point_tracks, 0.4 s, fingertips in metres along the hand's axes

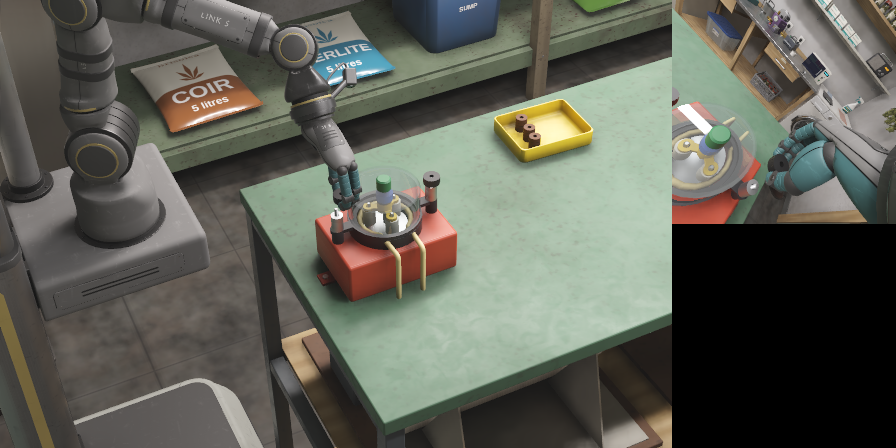R 8 -41 1593, 5 76 64, 41 57 -71, 19, tips 13 24 105, 20 55 105, 6 55 105. Base. Camera 1173, -5 -76 -65
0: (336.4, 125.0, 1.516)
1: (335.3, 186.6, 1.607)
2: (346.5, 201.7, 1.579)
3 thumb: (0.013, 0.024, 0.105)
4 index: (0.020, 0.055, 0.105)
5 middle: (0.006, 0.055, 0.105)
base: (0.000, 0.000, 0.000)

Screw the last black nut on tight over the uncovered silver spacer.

0: (330.2, 128.4, 1.538)
1: (330.9, 191.6, 1.624)
2: (337.7, 201.0, 1.607)
3 thumb: (0.013, 0.031, 0.103)
4 index: (0.019, 0.051, 0.104)
5 middle: (0.005, 0.052, 0.104)
